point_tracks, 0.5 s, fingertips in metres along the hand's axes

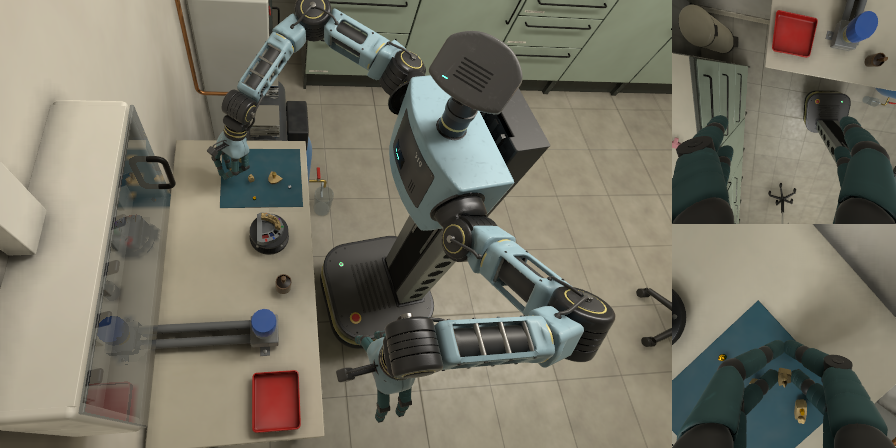R -307 -152 1262, -30 64 71, -79 -58 20, 0, tips 19 -6 131, 19 7 131, -19 14 131, -19 -13 131. L 77 263 774, -11 46 88, -24 -87 42, 112, tips 19 66 131, 19 -66 131, -19 -66 131, -19 66 131. Base. Camera 1133, 12 -46 -88
0: (233.2, 137.3, 1.177)
1: (230.2, 172.0, 1.260)
2: (225.0, 168.1, 1.264)
3 thumb: (0.019, -0.006, 0.131)
4 index: (0.019, 0.007, 0.131)
5 middle: (-0.019, 0.014, 0.131)
6 ring: (-0.019, -0.013, 0.131)
10: (394.5, 360.5, 0.669)
11: (368.4, 336.2, 0.802)
12: (389.6, 412.6, 0.747)
13 thumb: (0.019, 0.066, 0.131)
14 index: (0.019, -0.066, 0.131)
15 middle: (-0.019, -0.066, 0.131)
16 ring: (-0.019, 0.066, 0.131)
base: (0.000, 0.000, 0.000)

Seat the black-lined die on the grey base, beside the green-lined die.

0: (252.3, 153.1, 1.090)
1: (247.8, 189.3, 1.173)
2: (242.1, 185.0, 1.177)
3 thumb: (0.019, -0.004, 0.130)
4 index: (0.019, 0.004, 0.129)
5 middle: (-0.019, 0.009, 0.129)
6 ring: (-0.019, -0.008, 0.129)
10: (394.6, 360.8, 0.669)
11: (368.5, 336.5, 0.802)
12: (389.7, 413.0, 0.746)
